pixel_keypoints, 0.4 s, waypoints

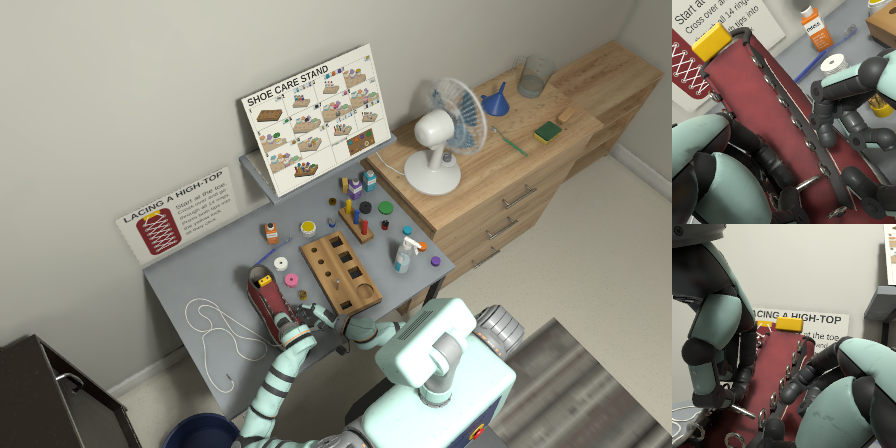R -111 283 1502, -87 31 38, -38 -91 -14, 6, tips 15 26 91, 15 53 92, 5 37 62. L -140 302 1490, 5 43 90, 67 66 -35, 0, tips 14 -31 90, 16 -44 92, 5 -37 54. Base. Camera 1505, 3 -55 -83

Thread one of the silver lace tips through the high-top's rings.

R497627500462645500461638500t500500500i501500500m500500500 L446637499453655501449648500t501496498i501504498m500500500 B500500500
